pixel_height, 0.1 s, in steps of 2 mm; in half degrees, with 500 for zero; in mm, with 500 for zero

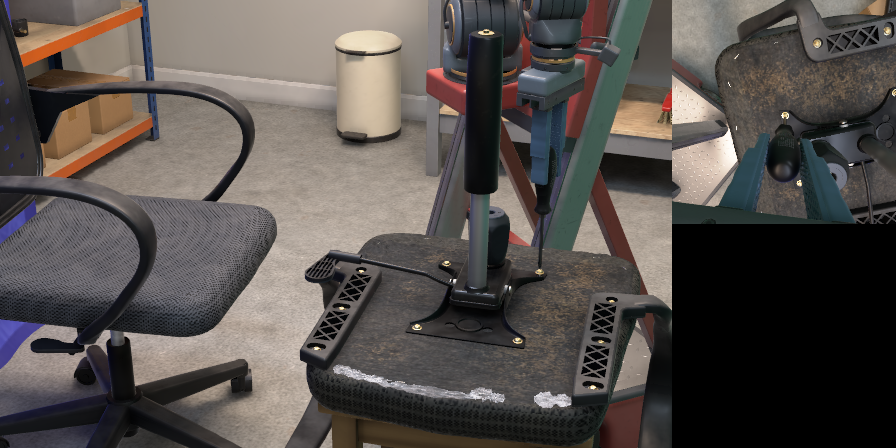R 312 635 1603, 0 100 -1, -61 -1 -79, 33. Camera 1443, -1 41 91, 100 2 0

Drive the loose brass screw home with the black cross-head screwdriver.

R544170404500443500490
